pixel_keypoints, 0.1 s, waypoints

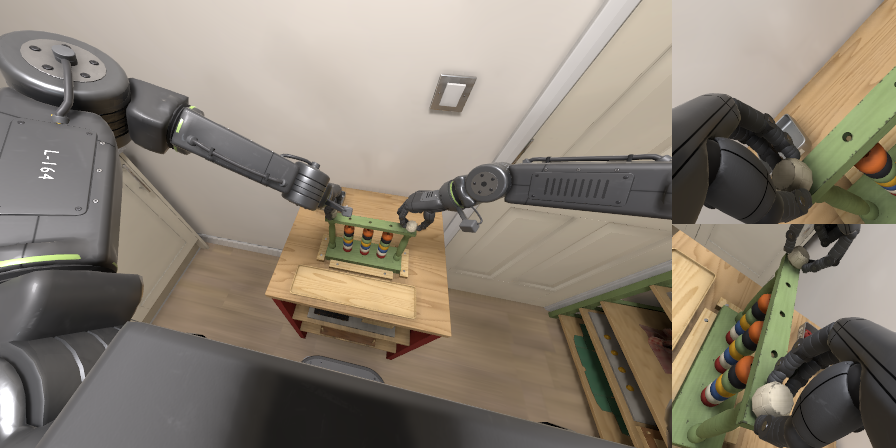R 192 2 566, 2 59 81, -89 -36 28, 21, tips 13 21 104, 20 55 105, 5 54 104, -9 35 48, -18 34 43. L -10 -32 589, -1 59 81, -33 76 -56, 21, tips 13 -23 104, 20 -56 105, 5 -57 105, -8 -34 49, -18 -33 44. Base. Head 12 54. Camera 1468, 0 -58 -81

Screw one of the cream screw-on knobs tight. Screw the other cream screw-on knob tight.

R590450496578504499569495497t502515496i499492498m500496499r500500500l500500500 L495429500492484511498475492t501487496i499506498m500507498r500499499l500499499 B500500500 E498499
